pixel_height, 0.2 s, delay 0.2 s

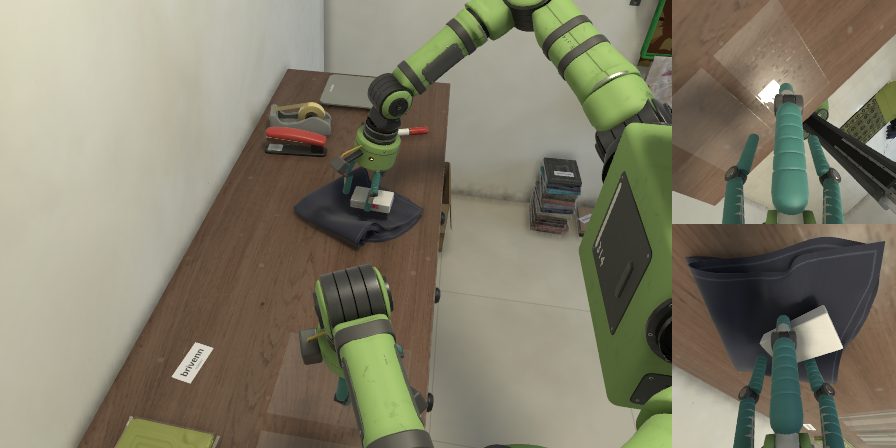R 62 717 933, -16 99 5, 95 17 -27, 56. L 34 638 455, 6 94 34, 37 -33 87, 75. Camera 769, 1 65 76, 100 -1 0

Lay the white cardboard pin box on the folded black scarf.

R360201030500500500524 L357367132500500500500
